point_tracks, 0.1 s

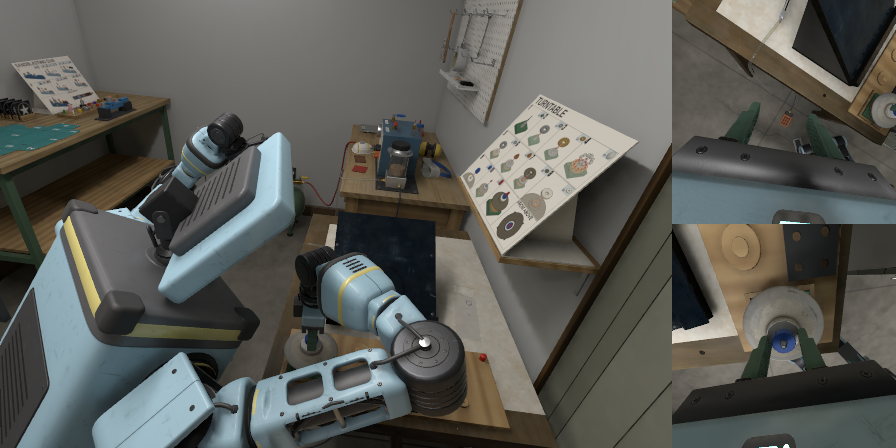R -55 264 833, -8 86 51, 0 51 -86, 38. L -215 -87 1044, 34 75 56, 25 51 -83, 65. Base. Camera 756, 8 -86 -51
0: (314.1, 297.8, 0.772)
1: (312.1, 327.1, 0.858)
2: (310.6, 346.6, 0.808)
10: (241.2, 157.9, 0.977)
11: (262.4, 199.8, 1.009)
12: (260.2, 187.0, 1.079)
base: (0.000, 0.000, 0.000)

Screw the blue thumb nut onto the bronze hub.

0: (314.0, 297.7, 0.773)
1: (306.3, 327.8, 0.855)
2: (316.7, 345.7, 0.812)
10: (241.1, 158.0, 0.977)
11: (262.3, 199.8, 1.009)
12: (260.1, 187.1, 1.079)
